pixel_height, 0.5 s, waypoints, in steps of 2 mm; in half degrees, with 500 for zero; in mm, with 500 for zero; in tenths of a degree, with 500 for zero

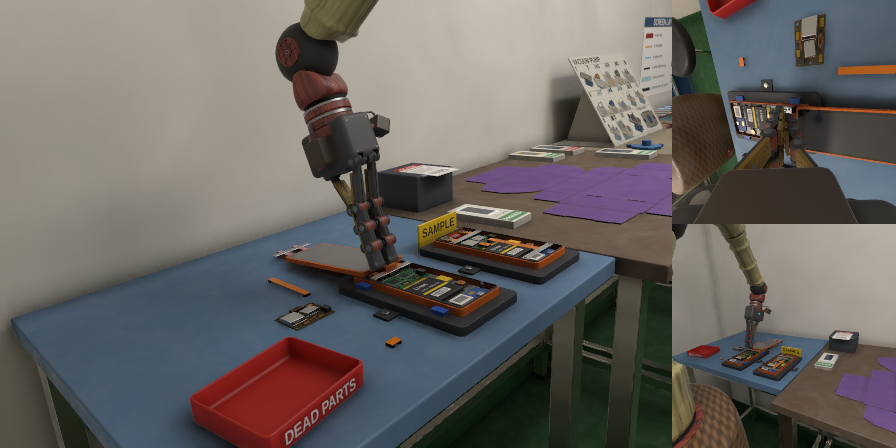R 36 234 649, 26 92 -28, -62 38 68, 0. Base. Camera 1088, -2 28 96, 100 8 0

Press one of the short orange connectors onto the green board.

R377257424500500500501 B500500500
